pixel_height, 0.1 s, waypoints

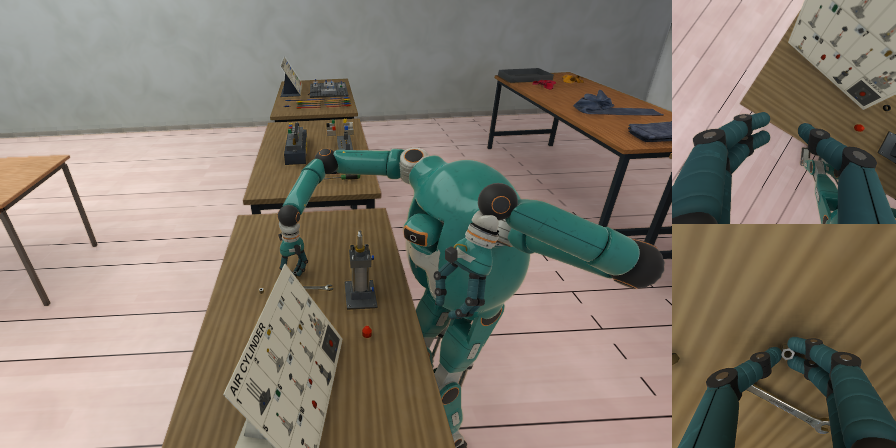R -182 921 1231, -1 100 1, 79 0 61, 5, tips 0 -11 145, 12 12 146, -12 11 146. L 214 604 677, -36 91 -23, -51 2 86, 30, tips 0 24 146, 12 -23 147, -12 -23 147. Base. Camera 940, -2 51 86, 100 3 0

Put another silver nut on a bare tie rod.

R293269028500501500495t500507497i500493497m500495497 L448304336500500500499t500501500i500499500m500499500
